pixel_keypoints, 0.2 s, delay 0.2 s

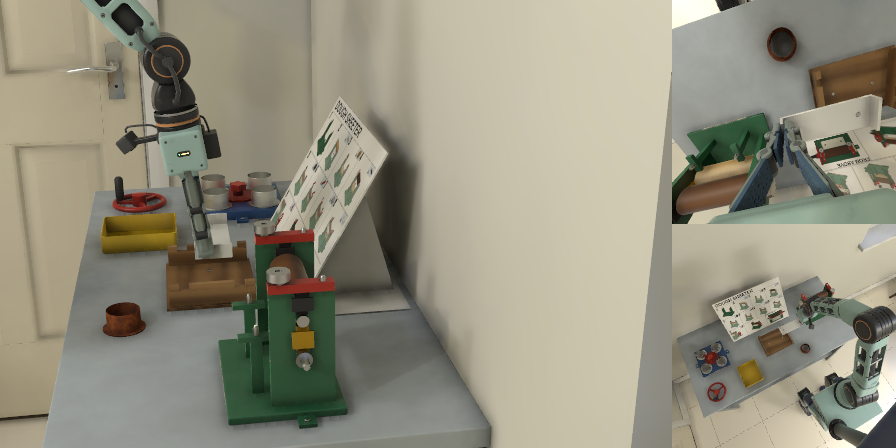R -197 27 1462, 15 93 35, -16 -33 93, 4. Base. Camera 658, -1 -94 -33

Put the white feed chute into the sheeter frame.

R350438422367563425367555423
